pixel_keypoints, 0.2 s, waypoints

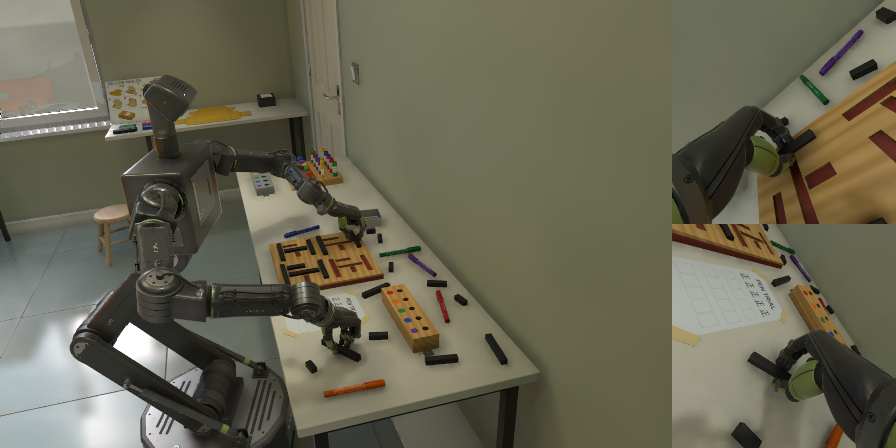R 9 293 1304, 8 90 43, 66 -38 65, 18, tips 15 30 124, 24 64 125, 6 63 125, -10 41 66, -21 39 60. L 64 43 1793, 23 86 45, -96 29 -5, 10, tips 15 -32 124, 24 -58 125, 6 -57 125, -10 -43 56, -22 -42 51. Base. Camera 832, -7 -90 -42

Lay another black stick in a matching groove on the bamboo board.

R499617500499684502507674498t500504500i500496500m500495500r500500499l500500500 L514470502516520501521518501t501483495i499506498m499510495r500500500l500500500 B500500500
